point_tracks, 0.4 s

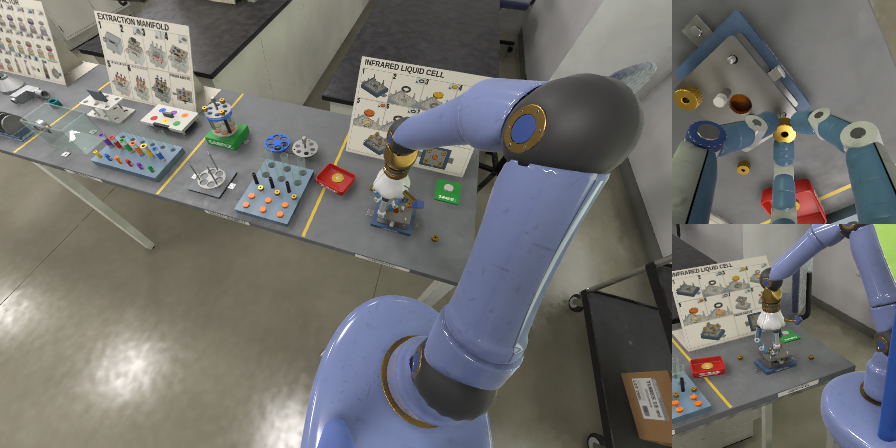R 139 -46 761, -1 54 84, -100 6 -5, 13, tips 0 -13 146, 13 7 146, -13 7 146. Base. Camera 702, 0 -53 -85
0: (392.2, 178.4, 0.660)
1: (389.8, 206.6, 0.762)
2: (378.4, 207.3, 0.760)
3: (0.000, -0.013, 0.146)
4: (0.013, 0.007, 0.146)
5: (-0.013, 0.007, 0.146)
base: (0.000, 0.000, 0.000)

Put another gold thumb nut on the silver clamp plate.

0: (392.9, 179.4, 0.663)
1: (388.2, 207.5, 0.765)
2: (381.2, 207.9, 0.764)
3: (0.000, -0.004, 0.142)
4: (0.000, 0.001, 0.140)
5: (0.001, -0.001, 0.138)
